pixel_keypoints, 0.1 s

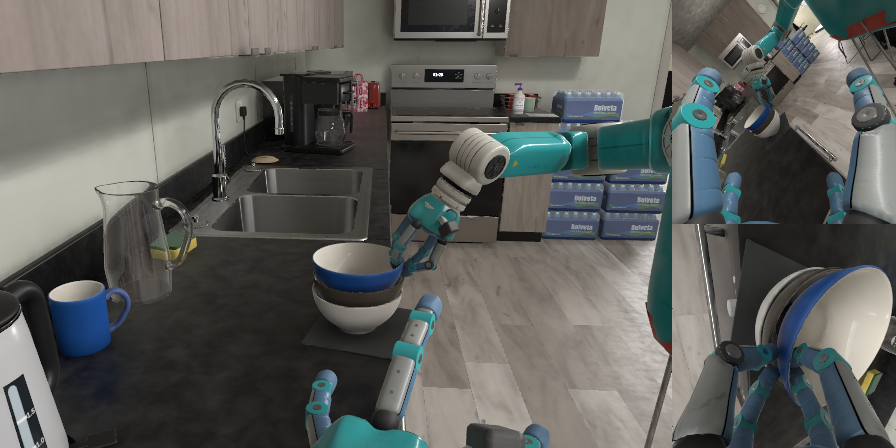R 105 67 889, -54 80 25, -59 -57 57, 9, tips 0 -15 121, 8 0 121, 0 7 123, -15 0 122. L 58 126 368, 43 -22 88, 90 12 -41, 126, tips 0 73 123, 73 0 123, 0 -73 123, -73 0 123. Camera 456, 0 -95 -31

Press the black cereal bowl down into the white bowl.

R605477503566571505559559500t500509496i489500494m498487492r515500492 L513907499698820499488736499
